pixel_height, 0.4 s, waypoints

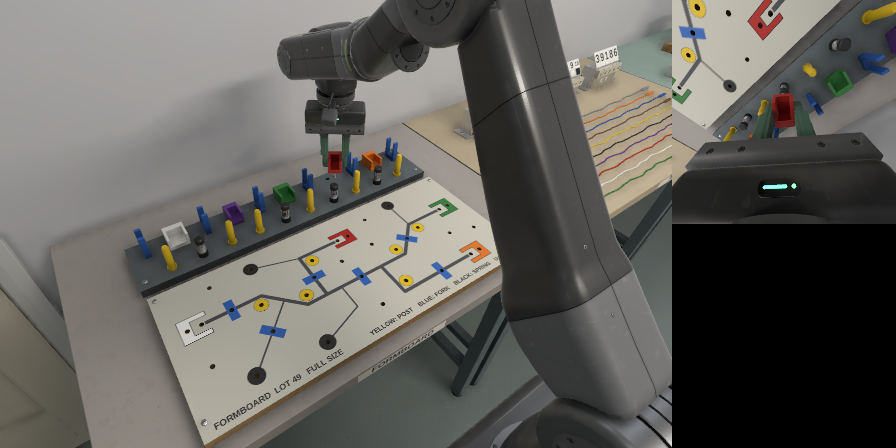R 5 484 699, 0 100 0, -100 0 4, 27. Base. Camera 591, 1 69 72, 100 -2 0

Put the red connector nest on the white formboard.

R339182104500550500473 B500500500
